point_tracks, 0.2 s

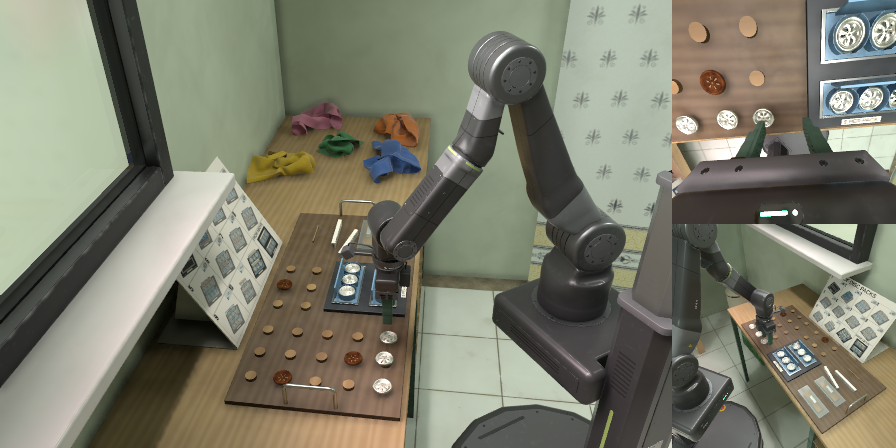R 116 186 1316, 5 84 54, 17 -54 82, 52. Base. Camera 938, -5 -84 -53
0: (388.0, 264.3, 1.251)
1: (386.3, 319.4, 1.286)
2: (389.4, 297.5, 1.346)
base: (0.000, 0.000, 0.000)

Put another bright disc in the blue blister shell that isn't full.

0: (388.0, 276.7, 1.232)
1: (386.1, 332.5, 1.266)
2: (389.3, 309.9, 1.326)
